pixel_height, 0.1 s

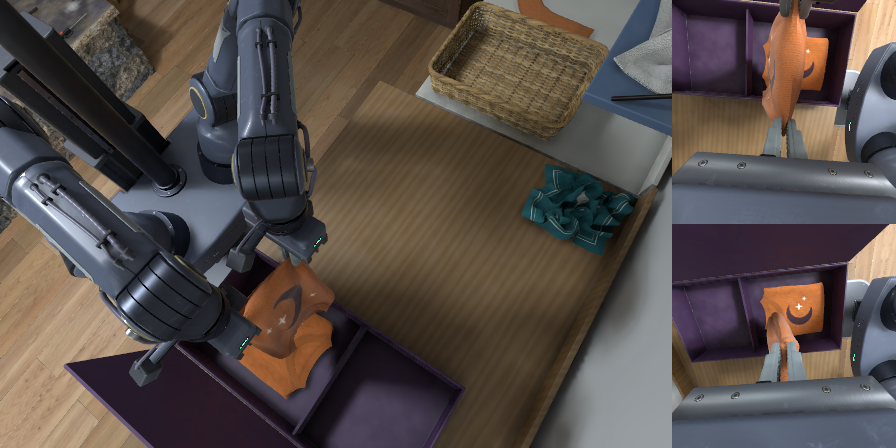R -226 624 90, -1 100 0, -82 0 58, 8. L -147 624 203, -10 99 -13, -82 -1 57, 7. Base. Camera 944, -12 92 37, 99 13 0

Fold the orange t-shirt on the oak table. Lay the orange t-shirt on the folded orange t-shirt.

R237329320500500500497 L291254320500500500498
